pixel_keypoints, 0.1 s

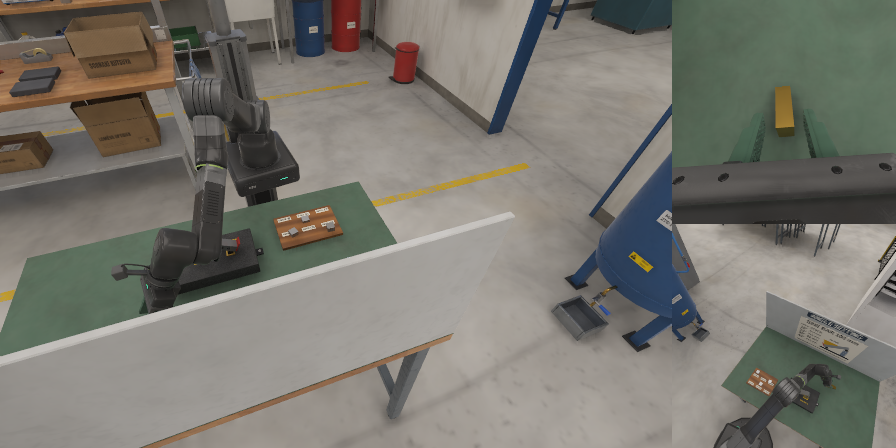R -461 226 823, -48 79 38, -52 -61 59, 40. Base. Camera 816, -1 -69 -72

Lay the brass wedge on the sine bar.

R325590509 B500500500
